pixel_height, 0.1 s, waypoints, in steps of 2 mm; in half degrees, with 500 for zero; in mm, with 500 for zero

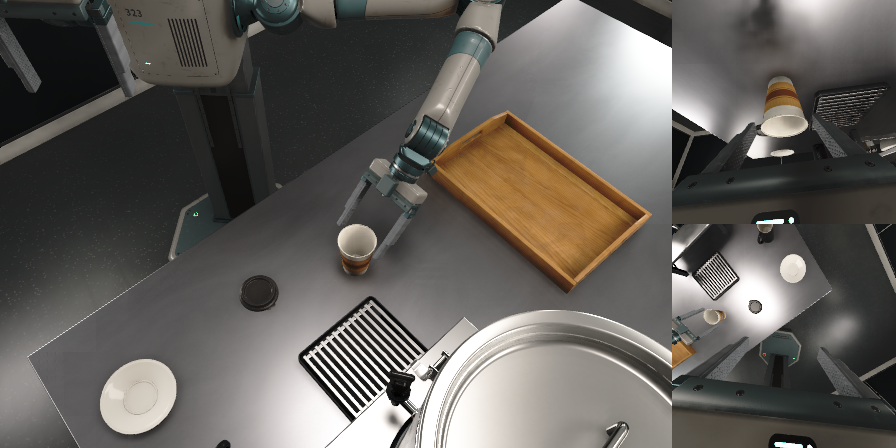R -360 501 575, 0 100 0, -100 0 6, 128. L 60 961 611, -49 76 -43, 67 1 -74, 104. Camera 1976, 0 83 56, 100 -1 0

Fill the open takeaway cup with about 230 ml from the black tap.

R079081738500500500500 L356241501500499499500
